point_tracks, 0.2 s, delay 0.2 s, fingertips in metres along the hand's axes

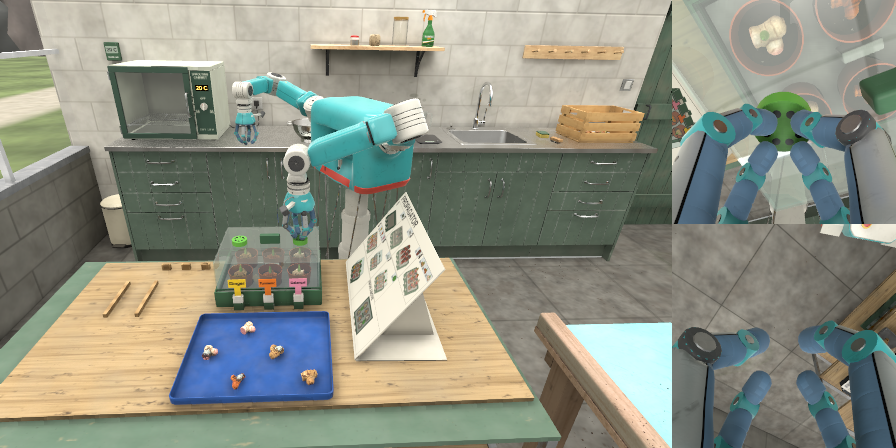R -393 -368 1725, -2 89 45, -7 45 -89, 30, tips 0 -22 123, 22 0 124, 0 22 123, -22 0 123. L -101 25 1095, -1 89 45, -90 18 -39, 18, tips 0 15 123, 15 0 123, 0 -16 123, -15 0 123. Base. Camera 692, 2 -90 -45
0: (243.8, 112.2, 1.671)
1: (247.7, 138.5, 1.747)
2: (244.7, 141.4, 1.703)
3 thumb: (0.000, -0.022, 0.123)
4 index: (0.022, 0.000, 0.124)
5 middle: (0.000, 0.022, 0.123)
6 ring: (-0.022, 0.000, 0.123)
10: (297.8, 192.4, 1.041)
11: (292.8, 233.3, 1.088)
12: (305.4, 230.8, 1.102)
13 thumb: (0.000, 0.015, 0.123)
14 index: (0.015, 0.000, 0.123)
15 middle: (0.000, -0.016, 0.123)
16 ring: (-0.015, 0.000, 0.123)
base: (0.000, 0.000, 0.000)

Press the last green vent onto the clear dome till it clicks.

0: (243.9, 112.3, 1.671)
1: (247.8, 138.5, 1.748)
2: (244.8, 141.4, 1.703)
4 index: (0.022, 0.000, 0.123)
6 ring: (-0.021, 0.000, 0.123)
10: (298.1, 195.9, 1.046)
11: (293.0, 236.6, 1.092)
12: (305.6, 234.0, 1.107)
14 index: (0.016, 0.000, 0.123)
16 ring: (-0.016, 0.000, 0.123)
